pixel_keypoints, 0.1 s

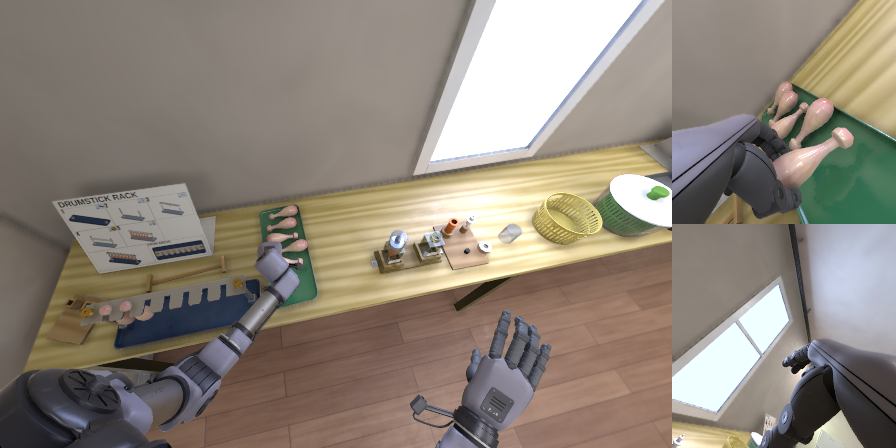R 296 215 484, 53 -36 77, 25 -80 -55, 96, tips 15 -12 123, 26 105 124, 5 106 125, -16 106 122, -40 102 103. L -218 139 931, -17 58 80, 17 82 -55, 38, tips 15 -20 124, 23 -74 126, 5 -72 125, -12 -41 58, -27 -38 53. Base. Camera 938, 0 -54 -84

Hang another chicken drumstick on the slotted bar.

R650751500i500500500r500500500 L444540469437575464438559460t501489498i500506499m500505499r500499498l500500499
